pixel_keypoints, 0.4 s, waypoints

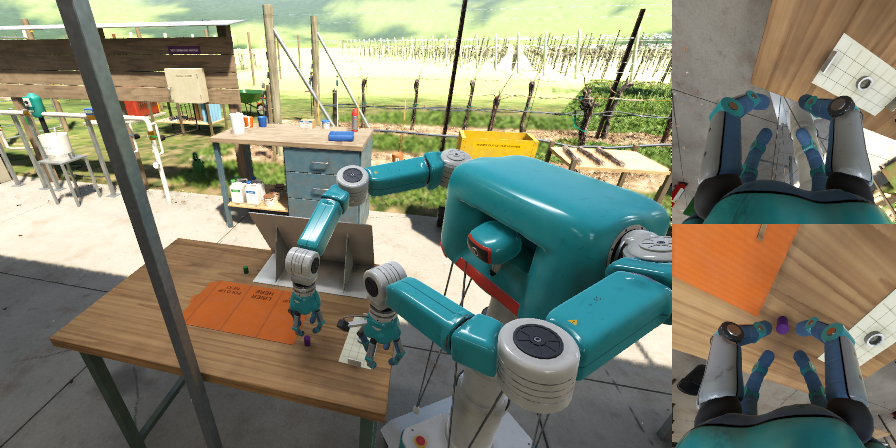R -81 285 933, 1 88 47, 87 22 -44, 39, tips 0 -26 123, 26 0 123, 0 26 123, -26 0 123. L 102 304 779, 1 88 48, -81 -27 52, 46, tips 0 30 123, 30 0 123, 0 -30 123, -30 0 123. Base. Camera 762, -1 -88 -48

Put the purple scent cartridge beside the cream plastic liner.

R468604504461646506480660502t500500500i500500500m500500500r500500500 L545635500531683498554701502t500500500i500500500m500500500r500500500 B500500500
